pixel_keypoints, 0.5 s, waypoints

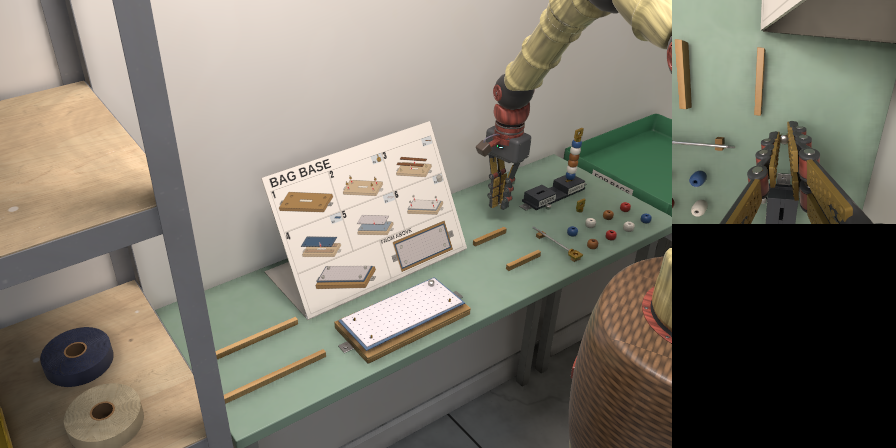R 390 -58 1671, 4 82 57, -63 -42 65, 10. Base. Camera 975, -4 -82 -57

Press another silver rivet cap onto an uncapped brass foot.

R643440398642514404635508401 B500500500
